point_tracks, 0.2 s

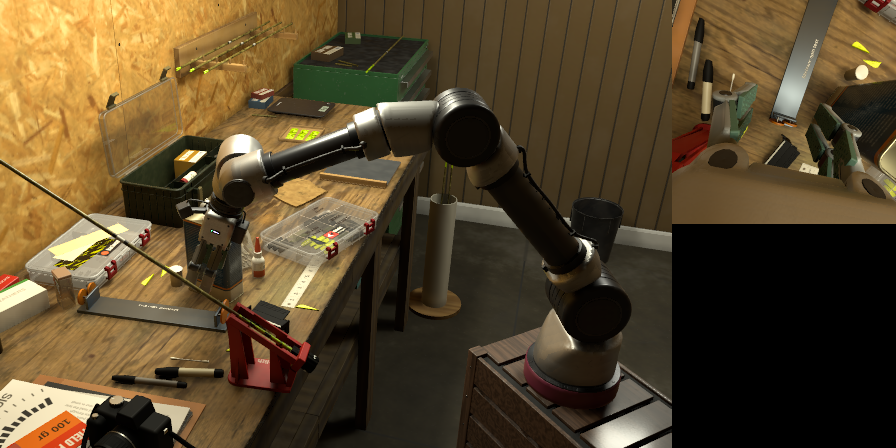R -250 89 1384, -34 80 49, 14 -48 87, 75. Camera 852, 2 -89 -46
0: (221.0, 219.1, 1.325)
1: (196.9, 283.0, 1.343)
2: (211.5, 256.6, 1.425)

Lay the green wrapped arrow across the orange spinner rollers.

0: (206.9, 228.7, 1.346)
1: (181.2, 290.8, 1.362)
2: (198.7, 265.6, 1.446)
